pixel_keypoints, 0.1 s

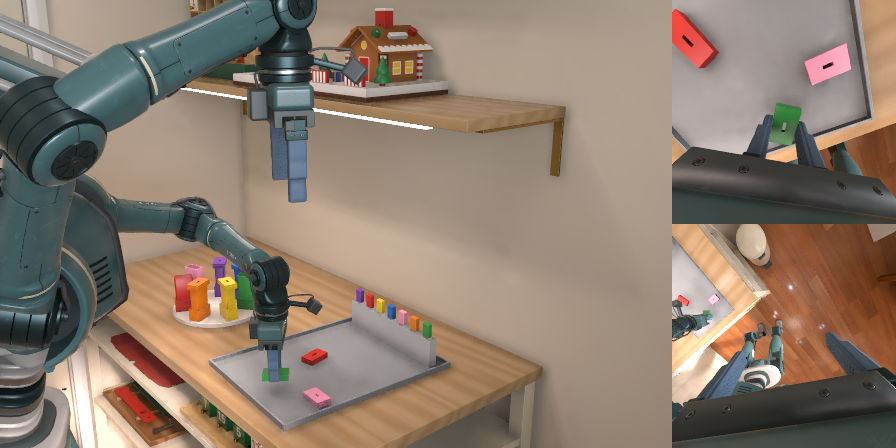R -59 -54 875, 1 96 29, 24 28 -93, 110. L -122 295 1423, 2 96 29, -2 30 -96, 31. Base. Camera 737, -1 -96 -28

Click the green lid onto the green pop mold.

R449287501443418500461452500 L430602537432684548433678527 B500500500
